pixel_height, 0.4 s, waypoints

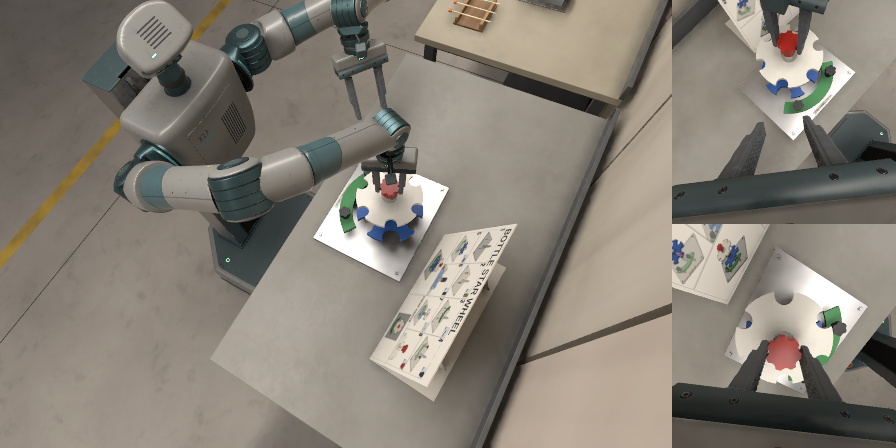R 23 1008 541, 0 100 0, -99 0 15, 50. L -16 925 736, 14 92 -36, -94 0 -35, 62. Base. Camera 1204, -11 91 40, 99 12 0

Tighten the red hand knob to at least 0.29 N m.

R388187196500580501513 L370108278 B500500500
